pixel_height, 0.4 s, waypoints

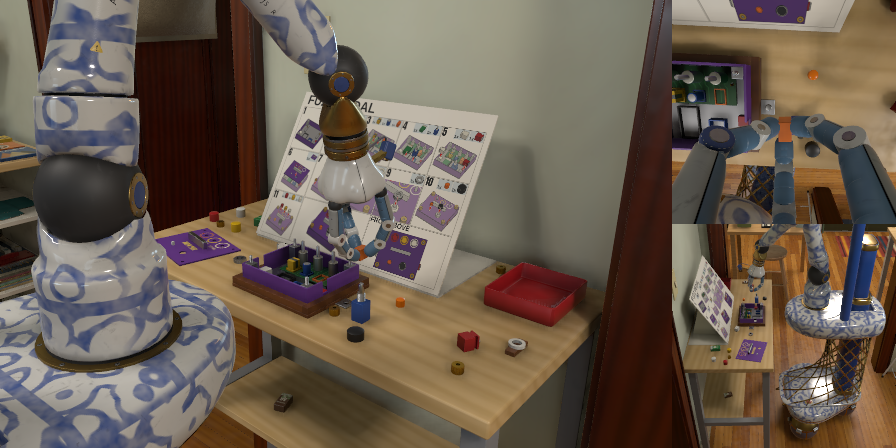R 33 331 824, 12 98 18, 37 12 -92, 10, tips 0 -12 146, 12 7 146, -11 6 146. Base. Camera 432, 0 34 94, 100 0 0

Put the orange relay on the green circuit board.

R320252065500509502490t500508496i490494494m510495495 B500500500
